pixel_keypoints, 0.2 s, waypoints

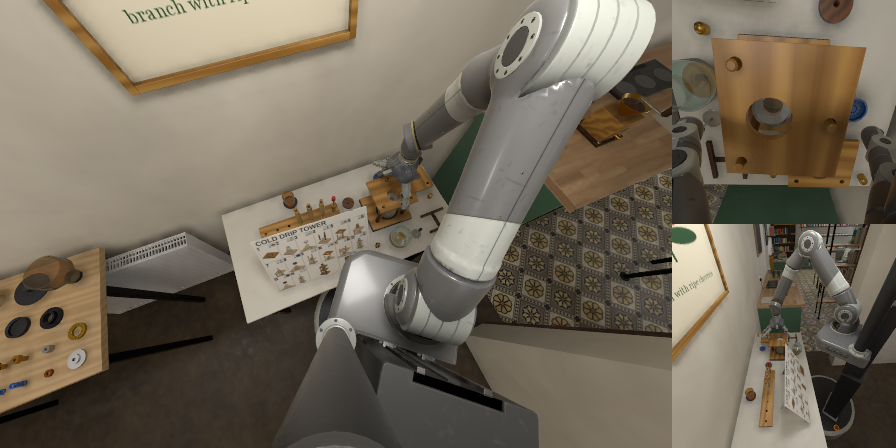R 231 -149 899, -1 36 93, -34 -88 34, 152, tips 0 -93 176, 30 124 158, 0 91 178, -30 125 157. Base. Head 17 69. Camera 996, 0 -36 -93

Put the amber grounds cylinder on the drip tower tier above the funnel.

R565415497566469497548416497t500501500i500501499m500500500r500500500 B500500500 E499500
